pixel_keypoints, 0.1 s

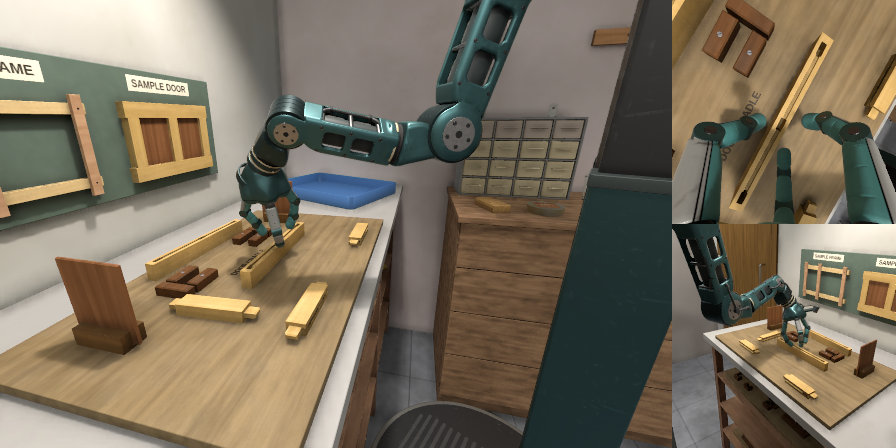R -124 15 646, 9 78 62, 97 7 -23, 49, tips 0 -33 152, 28 16 152, -28 16 152. Base. Camera 1118, -1 -95 -32

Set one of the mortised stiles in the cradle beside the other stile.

R431449514431519511458522514t500502500i499499500m501499500 B500500500
